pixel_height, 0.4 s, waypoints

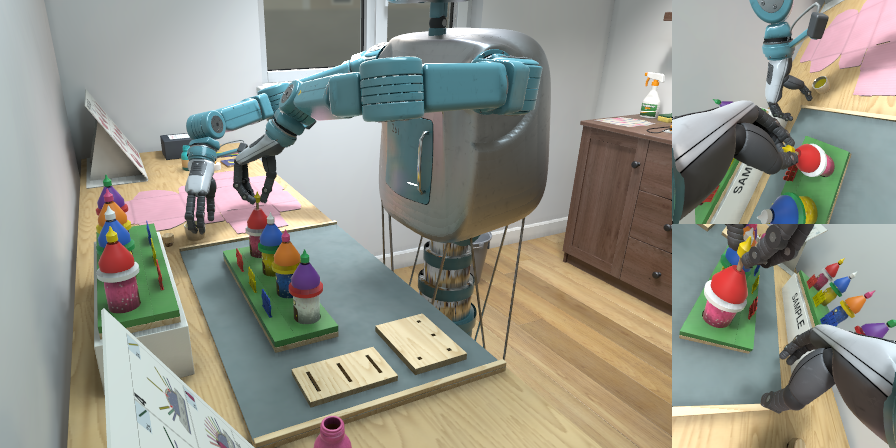R -301 435 1099, 0 100 0, -11 -1 -99, 60, tips 15 9 124, 21 84 126, 4 84 125. L -169 356 1042, 0 100 -4, 99 -1 -11, 7, tips 15 -34 124, 22 -58 126, 4 -55 125. Base. Camera 520, 0 37 93, 100 1 0

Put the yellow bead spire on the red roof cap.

R204221086500500500501t500500500i500500500m500500500 L257199156500500500493t501491498i499509497m500501500
